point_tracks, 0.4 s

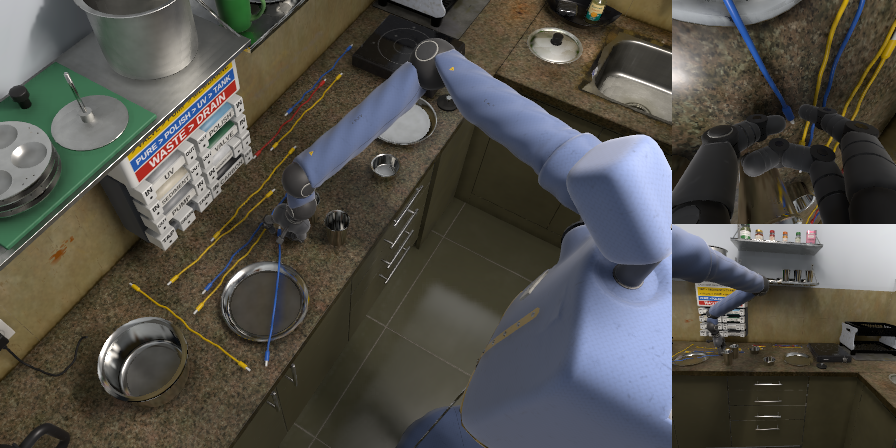R -159 20 1750, -26 26 93, -83 -55 -8, 0, tips 0 -9 169, 15 28 178, -15 -25 119. Base. Camera 1502, 0 -55 -83
0: (290.2, 219.2, 1.639)
1: (285.3, 231.5, 1.751)
2: (279.8, 227.9, 1.749)
3: (0.000, -0.009, 0.169)
4: (0.015, 0.028, 0.178)
5: (-0.015, -0.025, 0.119)
base: (0.000, 0.000, 0.000)

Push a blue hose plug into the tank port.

0: (290.3, 218.7, 1.659)
1: (284.9, 233.2, 1.768)
2: (279.4, 229.7, 1.767)
3: (0.000, -0.010, 0.168)
